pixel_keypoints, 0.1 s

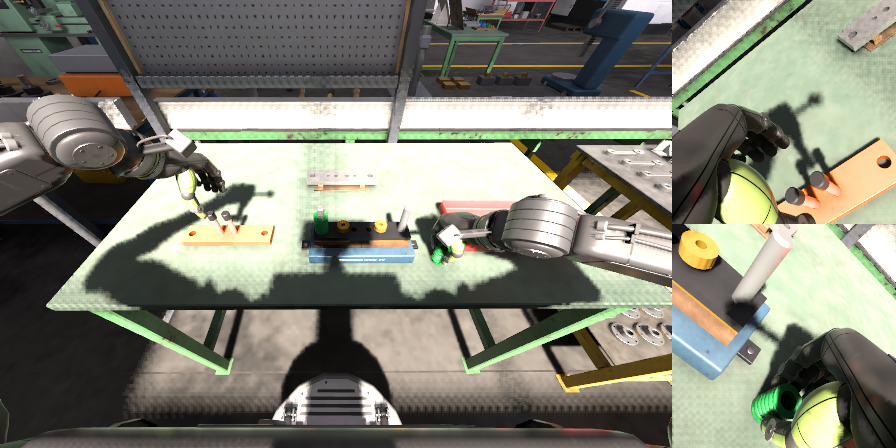R 238 61 504, 1 67 74, -9 -73 67, 24, tips 15 25 124, 21 65 126, 4 63 125, -12 58 122, -28 61 109. L -267 -53 478, 7 67 74, -5 74 -67, 66, tips 15 -6 124, 21 -87 126, 4 -87 125, -12 -88 122, -28 -89 109. Base. Head 0 48. Camera 448, 0 -67 -74

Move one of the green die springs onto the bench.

R627482499609553495600525504t500497500i500504500m500504500r500504500l500504500 L342384500t500500500i500500500m500500500r500500500l500500500 B500500500 E500499
